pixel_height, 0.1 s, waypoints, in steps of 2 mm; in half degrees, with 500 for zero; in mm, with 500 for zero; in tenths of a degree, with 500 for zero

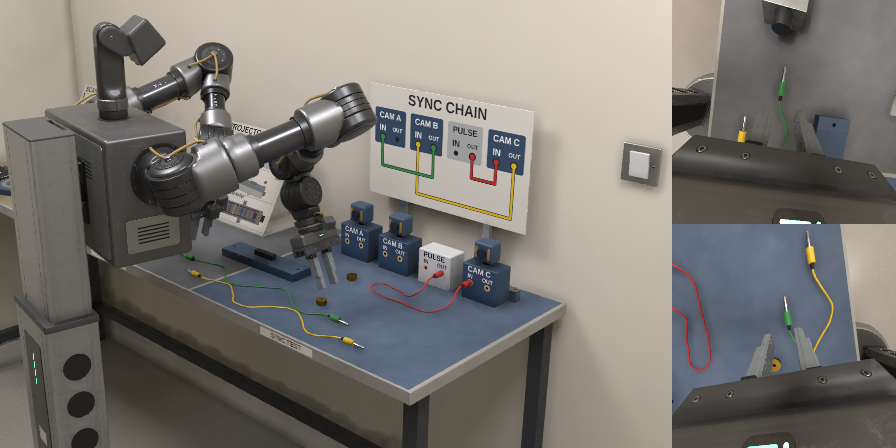R -20 835 1944, 28 92 -25, -68 1 -74, 29. L -357 837 2269, -25 93 28, 72 -2 69, 29. Base. Camera 1745, 0 34 94, 100 0 0

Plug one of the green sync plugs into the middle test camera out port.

R324290443499508501500 L195239443499494501500
